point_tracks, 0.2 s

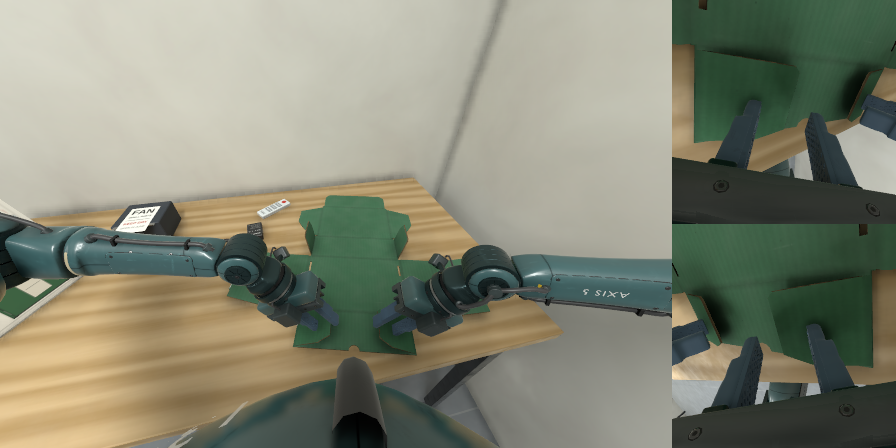R 102 196 437, -55 61 57, 84 45 31, 40. L -26 192 443, 54 67 51, 84 -38 -39, 40. Base. Head 4 40. Camera 473, 0 -76 -65
0: (437.1, 297.4, 0.368)
1: (375.6, 318.6, 0.428)
2: (399.0, 328.2, 0.446)
10: (281.5, 288.5, 0.381)
11: (334.4, 316.6, 0.431)
12: (309.8, 323.1, 0.454)
base: (0.000, 0.000, 0.000)
head: (0.069, 0.702)

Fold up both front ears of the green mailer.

0: (437.8, 295.3, 0.363)
1: (376.4, 317.5, 0.424)
2: (400.6, 326.9, 0.442)
10: (281.1, 285.7, 0.376)
11: (333.4, 315.1, 0.428)
12: (308.1, 321.3, 0.450)
